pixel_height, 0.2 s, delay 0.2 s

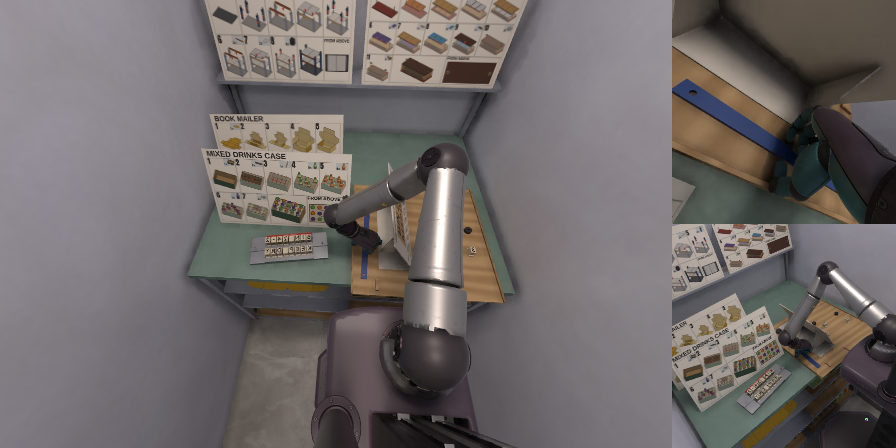R 113 835 432, 0 100 -1, 99 0 -11, 18, tips 16 24 106, 17 70 107, 6 43 75, -10 40 66, -22 39 60. Base. Head 3 57. Camera 842, 0 84 54, 100 0 0

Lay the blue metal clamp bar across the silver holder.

R364246004500500500483t501505500i500495500m500500500r500500500l500500500 B500500500
